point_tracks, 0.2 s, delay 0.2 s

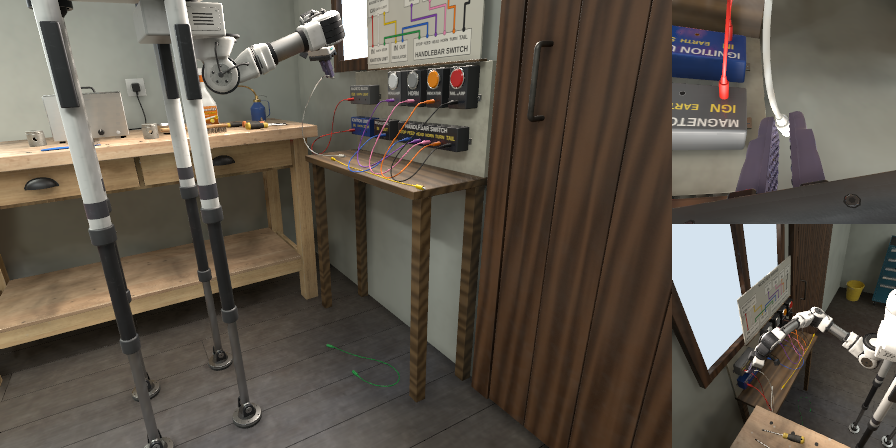R -27 -635 1709, 33 68 66, -79 -18 59, 11. Base. Camera 1061, -5 -94 -33
0: (318.4, 45.7, 1.631)
1: (331.5, 72.9, 1.700)
2: (325.8, 73.2, 1.718)
base: (0.000, 0.000, 0.000)

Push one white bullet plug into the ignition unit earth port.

0: (325.8, 62.7, 1.600)
1: (342.1, 87.5, 1.666)
2: (339.1, 87.6, 1.681)
